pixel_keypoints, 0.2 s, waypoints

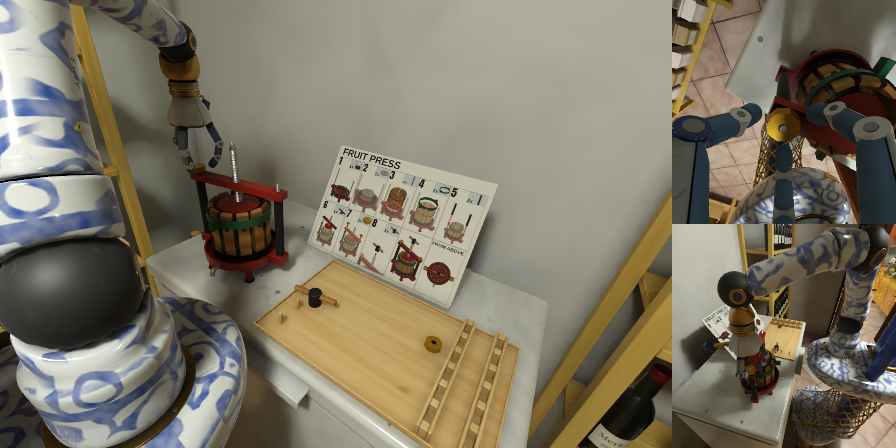R -329 -145 741, -5 86 50, 85 30 -43, 47, tips 0 -31 147, 27 16 147, -27 15 146. Base. Camera 514, 5 -86 -50

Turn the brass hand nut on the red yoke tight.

R352329500350406482374410518t500501500i500500500m500500500 B500500500
